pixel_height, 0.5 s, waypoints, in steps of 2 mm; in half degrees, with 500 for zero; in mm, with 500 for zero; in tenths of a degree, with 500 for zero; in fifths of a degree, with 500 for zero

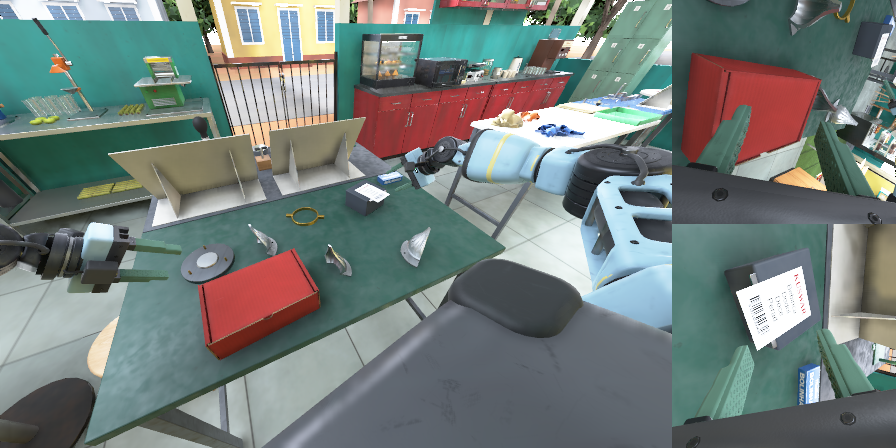R 203 390 682, -50 70 51, -48 -72 50, 56. L -340 354 291, 59 66 46, 55 -75 37, 56. Base. Head -33 41. Camera 1390, 0 65 76, 100 0 0

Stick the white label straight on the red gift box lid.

R383192469500499500500 L166262518 B500500500
